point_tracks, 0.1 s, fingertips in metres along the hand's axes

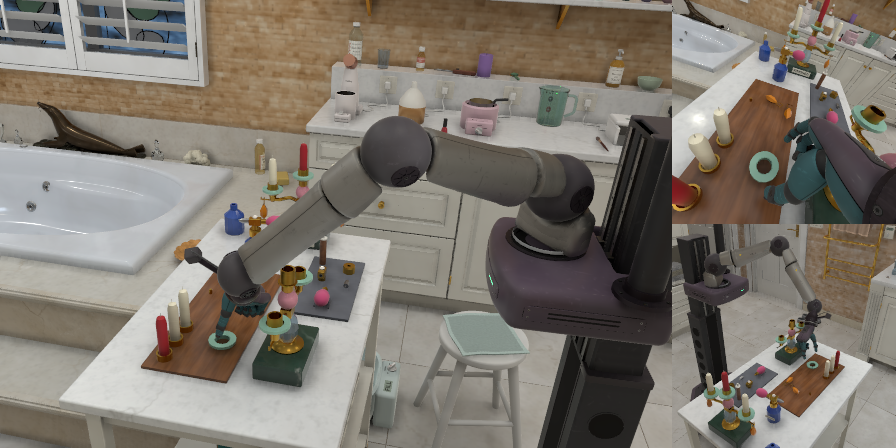R -214 193 1191, -37 78 51, 32 -41 86, 50, tips 15 2 124, 15 91 125, 6 43 74, -10 40 66, -21 39 60. Base. Camera 1602, 4 -90 -44
0: (246.9, 274.3, 1.130)
1: (221.6, 327.3, 1.161)
2: (237.8, 308.7, 1.221)
3 thumb: (0.015, 0.002, 0.124)
4 index: (0.015, 0.091, 0.125)
5 middle: (0.006, 0.043, 0.074)
6 ring: (-0.010, 0.040, 0.066)
7 little: (-0.021, 0.039, 0.060)
base: (0.000, 0.000, 0.000)

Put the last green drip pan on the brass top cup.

0: (245.8, 277.2, 1.135)
1: (220.7, 329.8, 1.166)
2: (236.8, 311.2, 1.226)
4 index: (0.015, 0.092, 0.125)
6 ring: (-0.010, 0.040, 0.065)
7 little: (-0.021, 0.039, 0.059)
